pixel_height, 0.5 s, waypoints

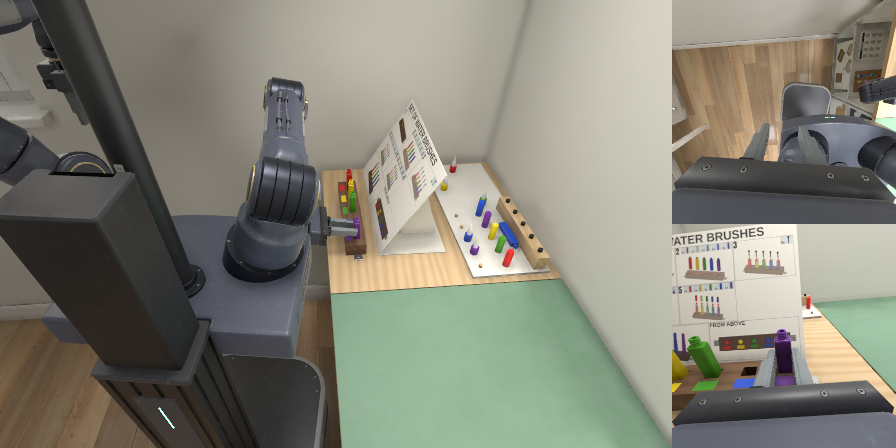R 31 733 800, 98 20 7, 8 0 -100, 21. L -524 384 778, 0 100 0, 100 0 -9, 40. Base. Camera 806, -1 67 74, 100 2 0

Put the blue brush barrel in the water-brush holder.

R346227075500500501513 L094118422500500500500 B500500500
